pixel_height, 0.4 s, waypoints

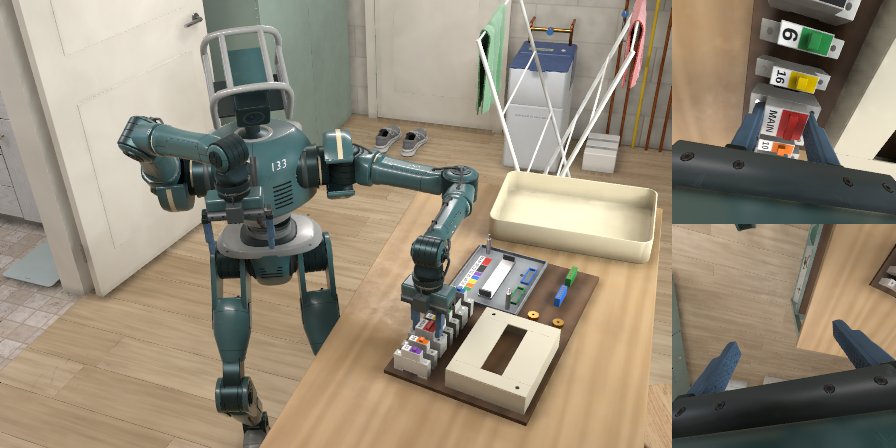R -238 826 1248, 0 100 0, 100 0 6, 110. L 147 1093 1275, 0 100 0, 86 0 -52, 44. Base. Camera 1173, -3 53 85, 100 5 0

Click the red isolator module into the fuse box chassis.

R241243347 L430299155500500500488 B500500500
